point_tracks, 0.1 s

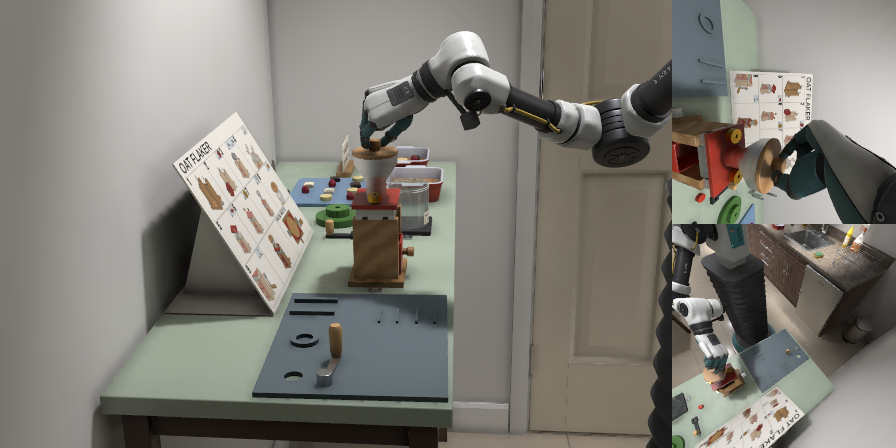R 69 -145 1539, -24 48 84, -92 15 -35, 8, tips 15 30 124, 15 61 125, 7 45 63, -10 42 56, -22 42 51. Base. Camera 609, -4 -95 -32
0: (394.6, 100.0, 1.438)
1: (381.2, 140.1, 1.544)
2: (366.9, 141.9, 1.534)
3: (0.015, 0.030, 0.124)
4: (0.015, 0.061, 0.125)
5: (0.007, 0.045, 0.063)
6: (-0.010, 0.042, 0.056)
7: (-0.022, 0.042, 0.051)
base: (0.000, 0.000, 0.000)

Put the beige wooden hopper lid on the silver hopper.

0: (395.0, 101.6, 1.439)
1: (379.6, 141.7, 1.544)
2: (369.3, 143.0, 1.537)
3: (0.016, 0.045, 0.120)
4: (0.017, 0.047, 0.120)
7: (-0.021, 0.041, 0.051)
